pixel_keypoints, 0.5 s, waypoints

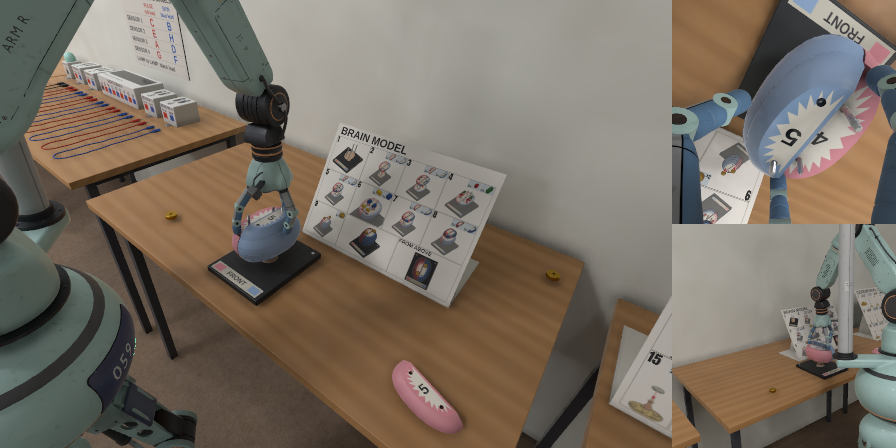R -136 -5 800, -1 85 53, -78 -34 52, 114, tips 0 -39 148, 68 39 147, -71 33 147. Base. Camera 598, 4 -81 -58

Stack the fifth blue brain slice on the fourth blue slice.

R434420503458511502418482499t500501500i500500500m507512499 B500500500
